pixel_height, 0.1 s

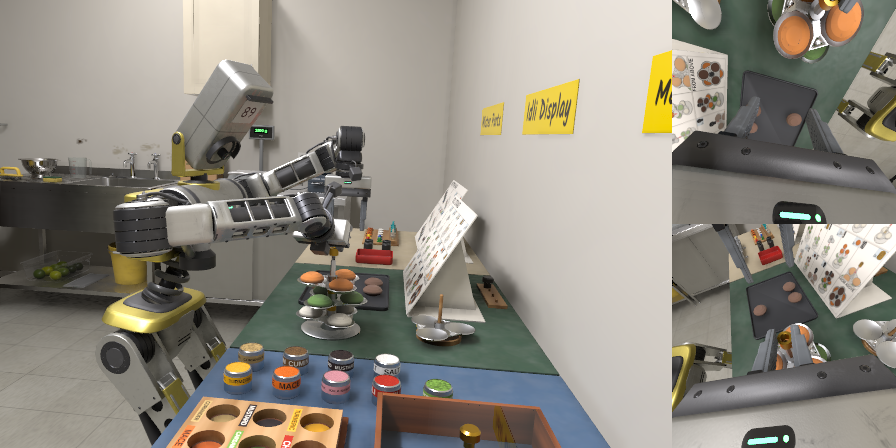R 5 244 1110, 25 47 84, 96 0 -28, 20. L 34 220 1240, 0 100 0, -100 0 7, 66. Base. Camera 441, 1 17 98, 100 -4 0

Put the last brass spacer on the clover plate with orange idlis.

R333248190500500500480 L345224221500500500500 B500500500
